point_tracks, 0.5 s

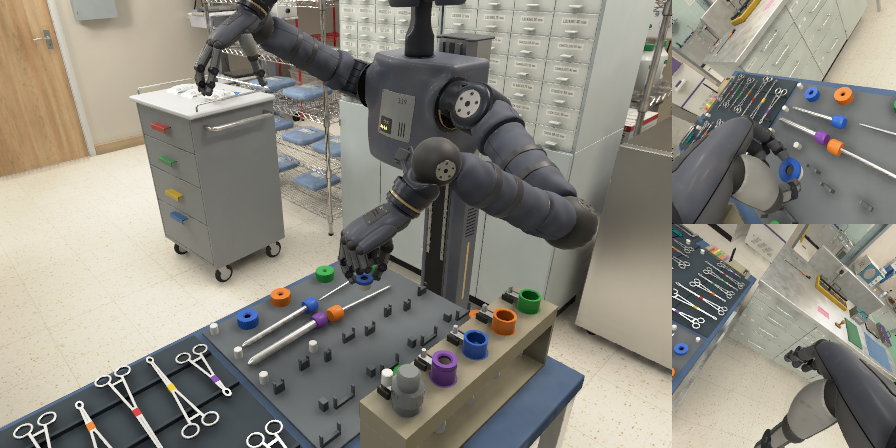R -197 -273 959, 3 89 46, -83 28 -49, 96, tips 15 -12 123, 21 106 124, 4 106 125, -13 107 122, -28 104 102. L 48 85 812, 2 88 47, 98 -11 16, 14, tips 16 -27 124, 16 -67 125, 7 -45 62, -10 -42 57, -22 -41 51. Base. Camera 590, -3 -89 -46
0: (226.4, 17.9, 0.904)
1: (261.1, 79.8, 0.988)
2: (206.4, 88.3, 0.931)
3: (0.015, -0.012, 0.123)
4: (0.021, 0.106, 0.124)
5: (0.004, 0.106, 0.125)
6: (-0.013, 0.107, 0.122)
7: (-0.028, 0.104, 0.102)
10: (364.1, 209.4, 0.756)
11: (373.6, 272.8, 0.815)
12: (353.9, 275.4, 0.809)
13: (0.016, -0.027, 0.124)
14: (0.016, -0.067, 0.125)
15: (0.007, -0.045, 0.062)
16: (-0.010, -0.042, 0.057)
17: (-0.022, -0.041, 0.051)
base: (0.000, 0.000, 0.000)

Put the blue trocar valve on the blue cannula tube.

0: (226.6, 17.9, 0.904)
1: (261.2, 79.9, 0.987)
2: (206.5, 88.3, 0.931)
10: (432.6, 214.3, 0.647)
11: (433.4, 287.3, 0.705)
12: (420.8, 290.0, 0.700)
13: (0.017, -0.042, 0.119)
14: (0.018, -0.051, 0.121)
15: (0.007, -0.046, 0.062)
16: (-0.010, -0.042, 0.056)
17: (-0.021, -0.041, 0.051)
